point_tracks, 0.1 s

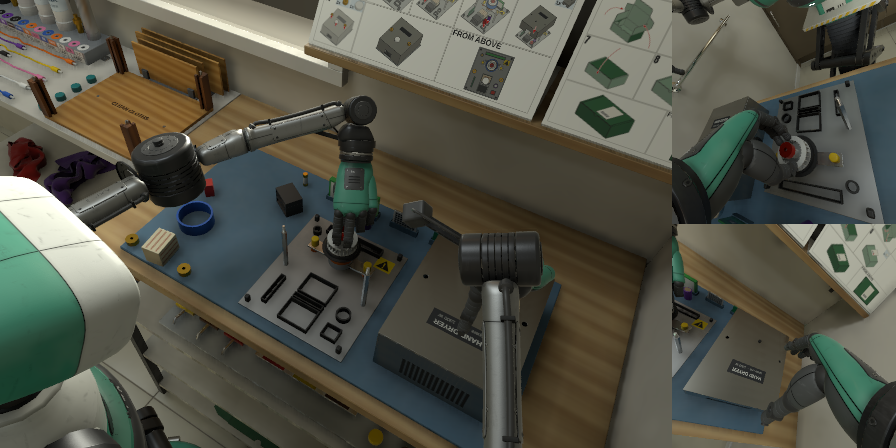R 201 98 663, -3 67 74, 65 -55 52, 96, tips 15 -12 123, 21 106 124, 4 106 125, -13 107 122, -28 104 102. L 13 11 933, -4 67 75, 3 -74 67, 33, tips 15 -23 124, 24 -71 126, 6 -71 125, -10 -41 63, -21 -39 56. Base. Camera 811, 4 -66 -75
0: (512.8, 238.0, 0.574)
1: (463.7, 325.0, 0.633)
2: (506.7, 270.2, 0.693)
3: (0.015, -0.012, 0.123)
4: (0.021, 0.106, 0.124)
5: (0.004, 0.106, 0.125)
6: (-0.013, 0.107, 0.122)
7: (-0.028, 0.104, 0.102)
10: (345.6, 182.6, 0.844)
11: (342.2, 218.7, 0.951)
12: (341.6, 240.0, 0.916)
13: (0.015, -0.023, 0.124)
14: (0.024, -0.071, 0.126)
15: (0.006, -0.071, 0.125)
16: (-0.010, -0.041, 0.063)
17: (-0.021, -0.039, 0.056)
base: (0.000, 0.000, 0.000)

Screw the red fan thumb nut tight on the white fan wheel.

10: (345.5, 181.8, 0.842)
11: (341.2, 217.9, 0.949)
12: (342.4, 239.5, 0.913)
13: (0.016, -0.023, 0.124)
14: (0.024, -0.072, 0.126)
16: (-0.010, -0.042, 0.064)
17: (-0.021, -0.039, 0.058)
